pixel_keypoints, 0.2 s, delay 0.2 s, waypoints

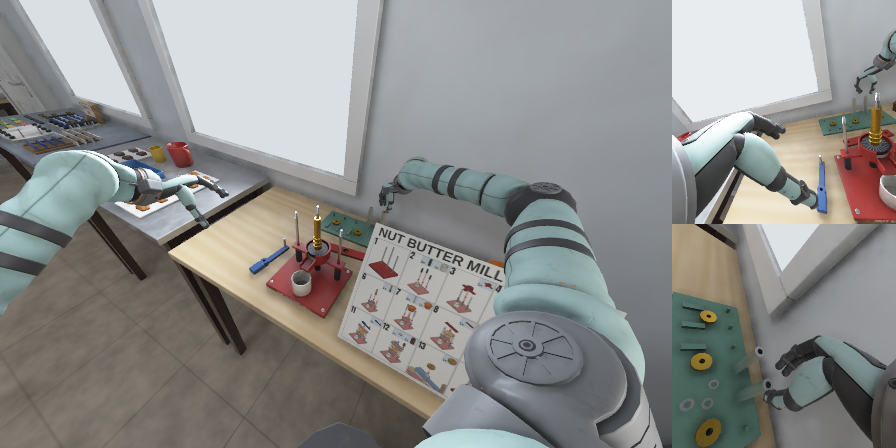R 175 -62 792, -5 77 63, -20 -63 75, 30, tips 13 18 105, 20 61 106, 6 60 105. L -272 -36 501, 45 61 66, -6 75 -66, 81, tips 13 9 103, 20 -87 105, 5 -88 106. Base. Head -34 34. Camera 1411, 5 -77 -63

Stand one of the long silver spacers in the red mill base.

R554432513551485507545471516t500500500i500500500m500499501 L328412500t499500500i500498500m500499500 B500500500
